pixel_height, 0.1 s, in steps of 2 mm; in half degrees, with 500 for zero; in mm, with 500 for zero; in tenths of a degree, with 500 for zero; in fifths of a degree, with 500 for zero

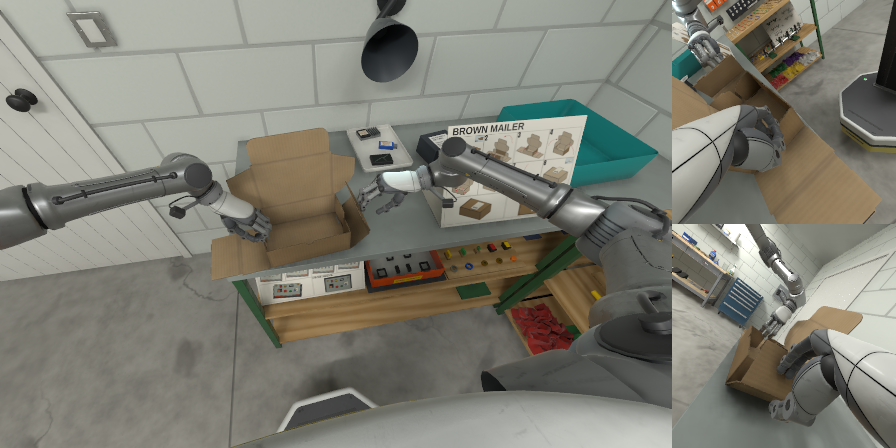R 103 561 511, -49 87 -1, -87 -49 -3, 40, tips 14 23 134, 25 78 136, 7 79 135, -11 44 71. L -258 595 425, -16 98 -8, -99 -16 -4, 0, tips 26 -82 112, 25 -92 113, 5 -91 120, -14 -85 115. Base. Head -13 51. Camera 1442, 0 78 63, 100 0 0

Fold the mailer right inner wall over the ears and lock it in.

R362209438499491503501t500500500i500500500m499500500r500500500 L241241420498500503500t501496498i500518492m501498502r499500500 B500500500
